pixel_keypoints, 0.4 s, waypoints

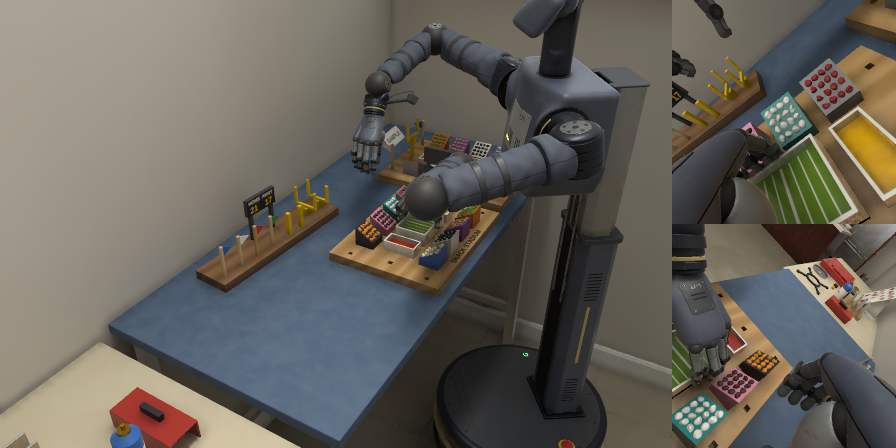R 107 -166 1758, 3 85 53, -29 51 -81, 50, tips 15 14 124, 21 80 125, 4 79 125, -12 80 122, -28 83 110. L 235 -12 1738, 4 85 52, 84 26 -48, 85, tips 15 2 125, 21 -97 125, 4 -98 125, -12 -98 122, -27 -92 108. Base. Camera 976, -3 -85 -53

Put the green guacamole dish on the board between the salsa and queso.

R537351500540401502534420498t500501500i500500500m500500500r500500500l500500500 L585439502598501505569489500t500476500i500513502m500507500r500504501l499498499 B500500500
